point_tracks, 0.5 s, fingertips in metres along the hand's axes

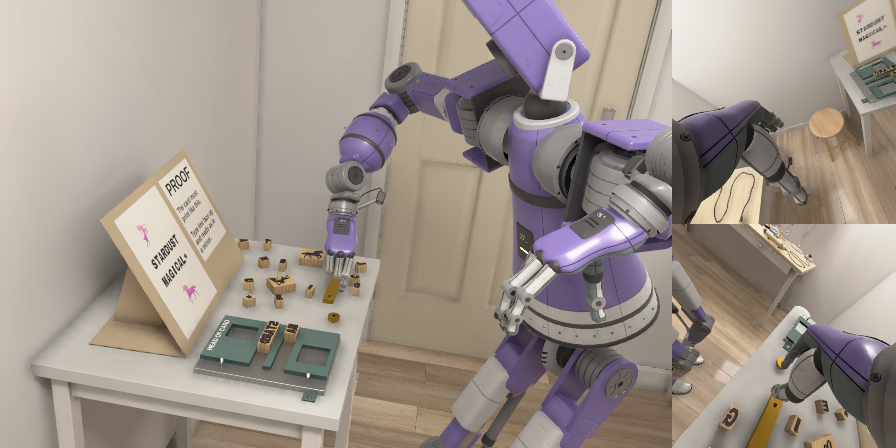R 15 121 1414, -8 91 40, -6 40 -92, 17, tips 15 24 125, 15 69 126, 6 43 74, -10 41 66. L 251 104 765, -8 91 40, 99 1 17, 96, tips 15 12 123, 21 -106 124, 4 -106 125, -13 -107 122. Base. Camera 747, 8 -91 -40
0: (346.8, 228.6, 1.366)
1: (342.3, 275.3, 1.431)
2: (341.5, 283.5, 1.397)
3 thumb: (0.015, 0.024, 0.125)
4 index: (0.015, 0.069, 0.126)
5 middle: (0.006, 0.043, 0.074)
6 ring: (-0.010, 0.041, 0.066)
10: (574.0, 218.1, 0.717)
11: (596.6, 312.0, 0.775)
12: (503.8, 313.1, 0.755)
13 thumb: (0.015, 0.012, 0.123)
14 index: (0.021, -0.106, 0.124)
15 middle: (0.004, -0.106, 0.125)
16 ring: (-0.013, -0.107, 0.122)
base: (0.000, 0.000, 0.000)

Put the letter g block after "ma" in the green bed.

0: (362.8, 222.8, 1.432)
1: (358.3, 267.8, 1.497)
2: (357.2, 275.3, 1.463)
10: (573.8, 217.9, 0.717)
11: (596.5, 311.9, 0.775)
12: (503.7, 313.1, 0.756)
